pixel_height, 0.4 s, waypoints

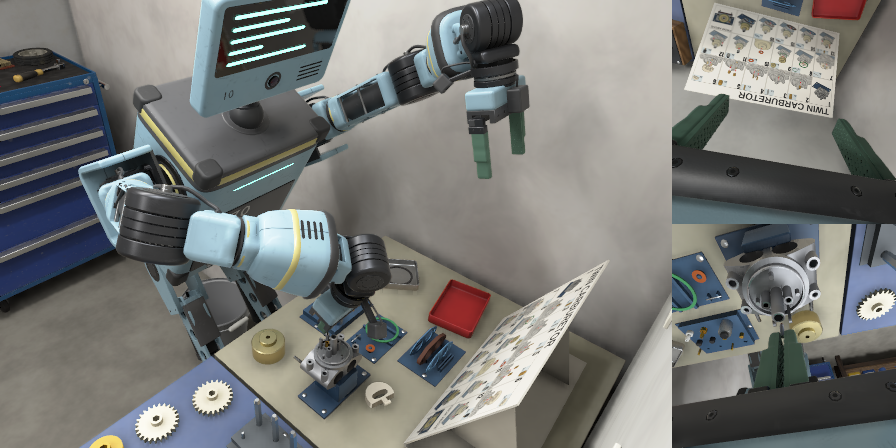R 4 676 644, -28 93 25, -67 0 -75, 3. L 283 360 719, 24 95 -22, 67 0 74, 110. Base. Camera 833, 2 57 82, 100 -3 0

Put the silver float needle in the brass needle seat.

R326325154500500500497 L501157473 B500500500
